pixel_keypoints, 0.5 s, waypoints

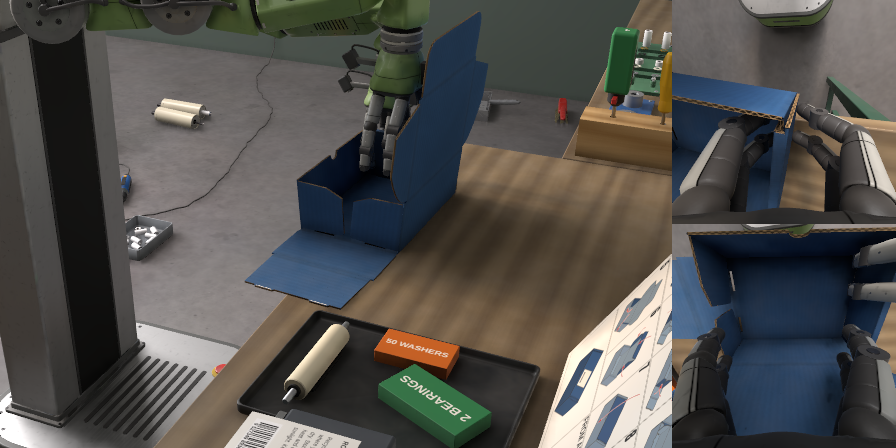R 91 -115 1382, 0 89 45, 45 -40 80, 126, tips 18 -74 147, 18 74 147, -18 74 147, -18 -74 147. L 79 -103 1556, -9 96 28, 37 -23 90, 10, tips 19 21 145, 18 -4 144, -18 -7 145, -18 18 145. Base. Camera 1409, 1 -89 -46

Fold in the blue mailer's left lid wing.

R517339465493486466537427468t500500500i500500500m500500500r500500500 L558259487559362501542373476t500520501i500469502m500472501r500521501 B500500500
